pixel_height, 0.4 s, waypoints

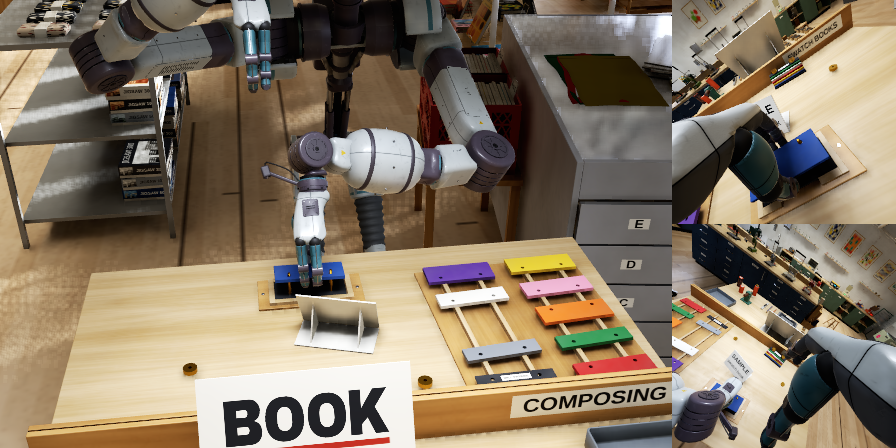R -160 525 1510, 0 100 0, 16 0 -99, 119, tips 21 -14 152, 30 130 154, 6 130 155. L -77 960 1460, 0 100 0, -11 0 99, 55, tips 22 -19 153, 30 -94 155, 6 -95 155. Base. Camera 1022, -1 50 86, 100 2 0

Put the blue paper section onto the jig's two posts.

L307270058500500500485t501484498i500509499m500505499 B500500500
